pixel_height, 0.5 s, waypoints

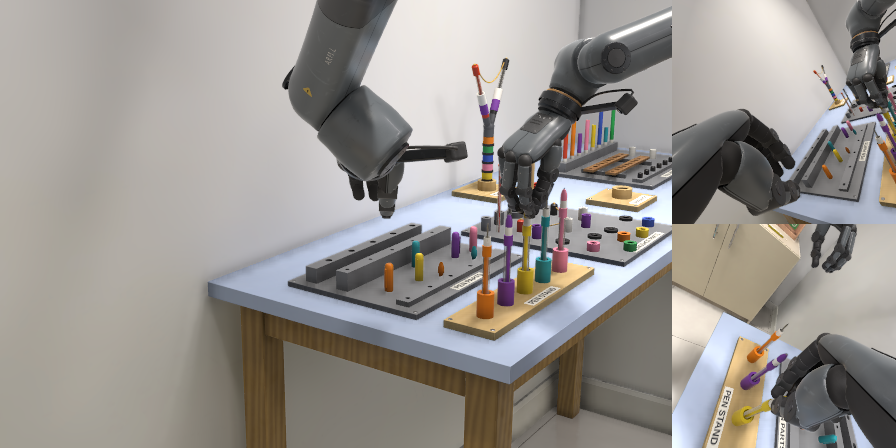R 280 354 1306, -1 100 6, -85 3 -53, 0, tips 17 41 123, 24 55 124, 6 53 124, -13 41 58. L 56 284 1093, 10 86 50, 8 50 -86, 14, tips 17 -32 124, 25 -62 124, 6 -62 125, -14 -63 121. Camera 491, 0 28 96, 100 1 0

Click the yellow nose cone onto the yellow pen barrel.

R529199145500500499500t500506498i500497499m500496498r500501499 L383197207500500500499t500500499i500500501m500500500r500500500
